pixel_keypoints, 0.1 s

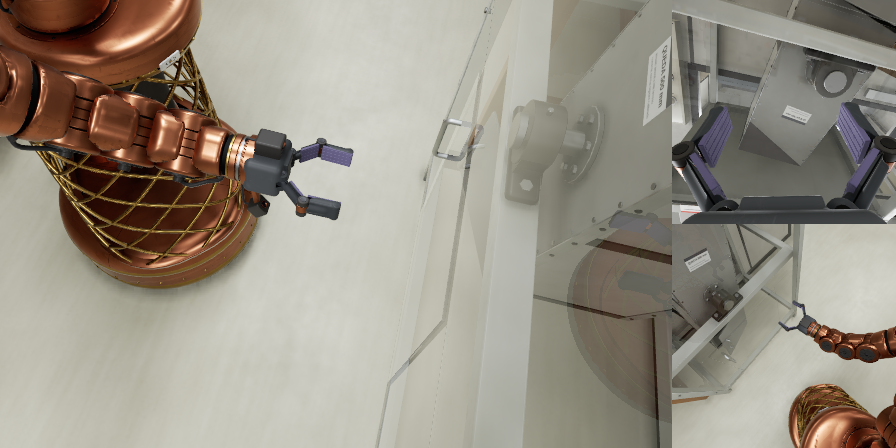R 14 -55 677, 97 24 1, 17 -72 67, 96. Camera 1421, 4 -44 -90

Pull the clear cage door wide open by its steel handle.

hold
